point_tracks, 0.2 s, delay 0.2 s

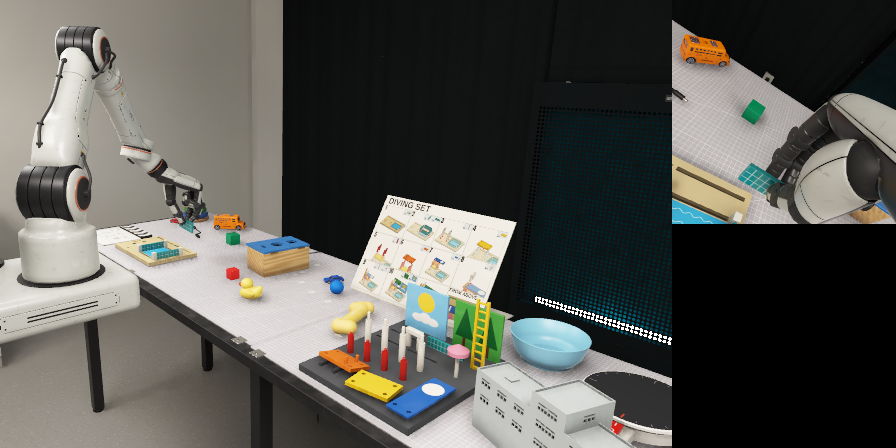R -496 -18 1805, 2 94 33, 78 -22 59, 1, tips 21 55 176, 33 77 178, 9 78 178, -15 61 79, -31 60 72. Base. Camera 587, 3 -97 -25
0: (180.7, 182.5, 1.765)
1: (181.8, 218.4, 1.799)
2: (187.8, 217.0, 1.811)
3: (0.021, 0.055, 0.176)
4: (0.033, 0.077, 0.178)
5: (0.009, 0.078, 0.178)
6: (-0.015, 0.061, 0.079)
7: (-0.031, 0.060, 0.072)
base: (0.000, 0.000, 0.000)

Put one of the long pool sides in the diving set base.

0: (164.0, 190.1, 1.798)
1: (168.2, 224.4, 1.840)
2: (173.8, 222.6, 1.851)
3: (0.023, 0.069, 0.171)
4: (0.032, 0.071, 0.176)
5: (0.009, 0.072, 0.175)
7: (-0.030, 0.059, 0.072)
